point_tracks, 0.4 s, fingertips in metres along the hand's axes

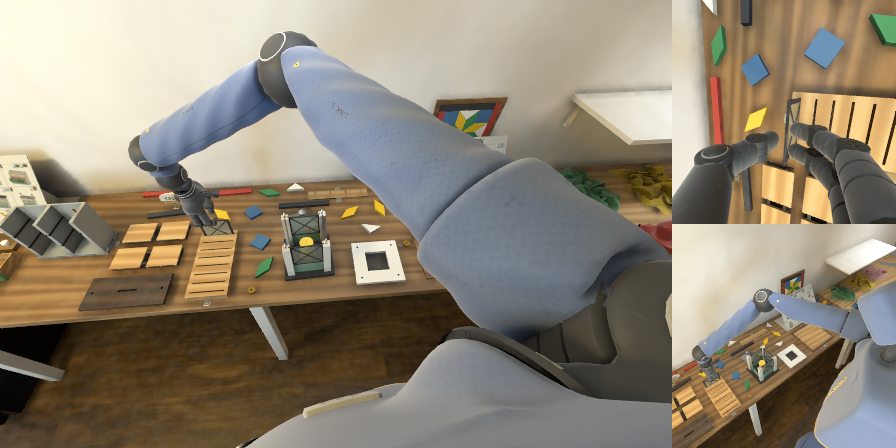R -453 -33 1008, -2 37 93, 9 92 -37, 12, tips 0 -18 176, 15 17 178, -15 17 178. Base. Camera 908, 0 -64 -77
0: (194.1, 198.6, 0.897)
1: (209.5, 209.6, 1.014)
2: (208.8, 217.8, 1.002)
3 thumb: (0.000, -0.018, 0.176)
4 index: (0.015, 0.017, 0.178)
5 middle: (-0.015, 0.017, 0.178)
base: (0.000, 0.000, 0.000)

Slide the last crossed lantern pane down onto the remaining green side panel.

0: (195.9, 200.0, 0.903)
1: (210.9, 210.7, 1.021)
2: (210.1, 218.8, 1.009)
3 thumb: (0.000, -0.017, 0.176)
5 middle: (-0.015, 0.016, 0.178)
